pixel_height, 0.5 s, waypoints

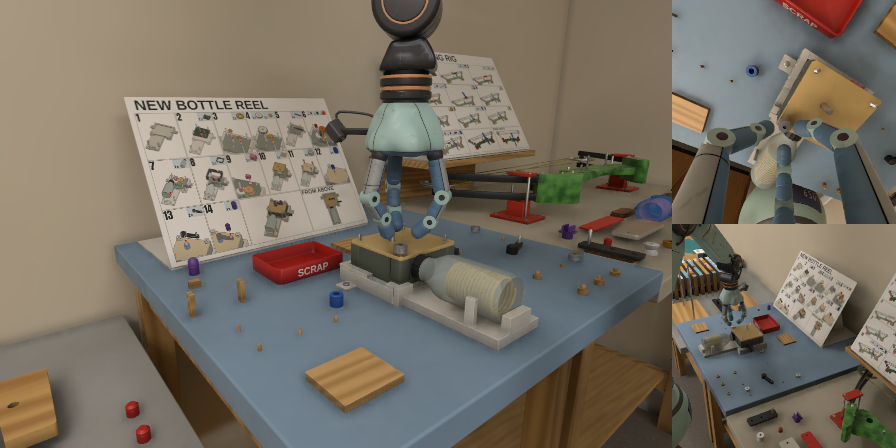R 80 142 518, 0 100 0, 81 0 59, 26, tips 0 -21 146, 18 11 147, -18 11 147. Base. Camera 243, 0 26 97, 100 1 0

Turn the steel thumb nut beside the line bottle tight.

R400221104499500499501t500500500i500500500m500500500 B500501500
